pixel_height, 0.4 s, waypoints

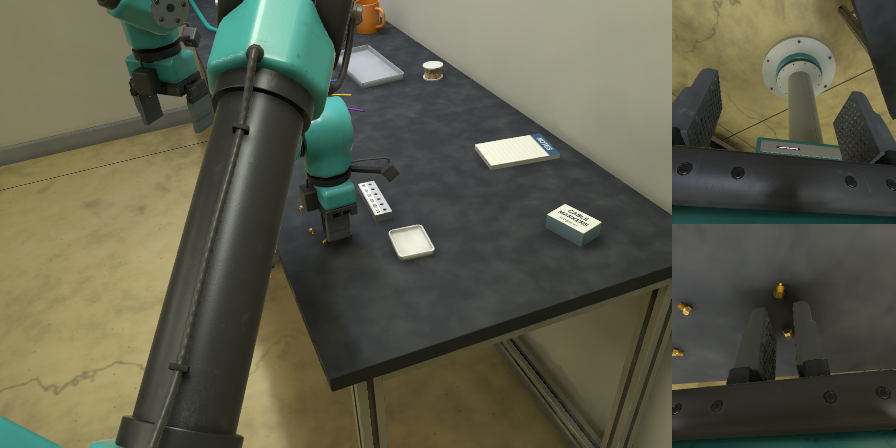R -61 580 788, -1 100 0, 35 0 -94, 18. L -292 375 840, 0 100 0, 89 0 -45, 94. Camera 605, -6 59 81, 99 10 0

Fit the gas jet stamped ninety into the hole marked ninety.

R335232013500500500500
